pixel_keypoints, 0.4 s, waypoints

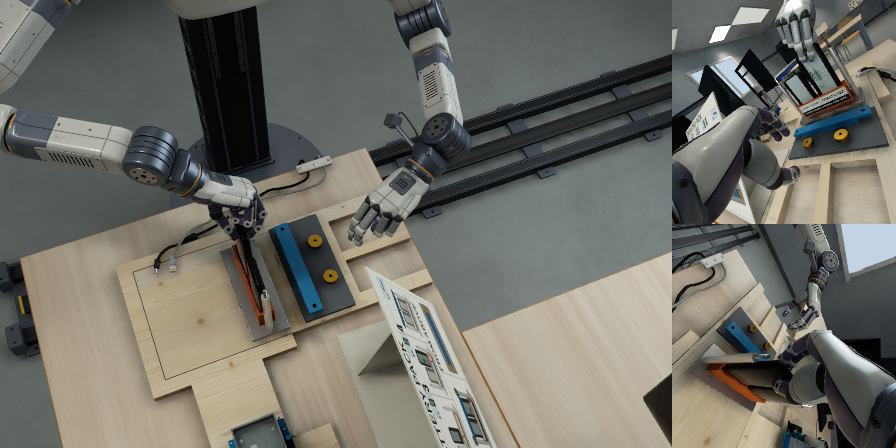R -162 11 1314, 14 79 59, 93 -31 20, 10, tips 16 34 124, 24 59 126, 7 59 125, -10 43 56, -22 42 51. L 56 13 1406, -36 74 57, 58 -30 76, 47, tips 15 -16 124, 23 -78 126, 6 -78 125, -10 -41 66, -21 -40 60. Camera 1340, 2 -49 -87

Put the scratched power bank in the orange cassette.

R390425507401514508412509506t501515495i498492497m499493497r500500500l501499501 L556434500538502498520517502t500499500i500502499m500502501r500500500l500500500
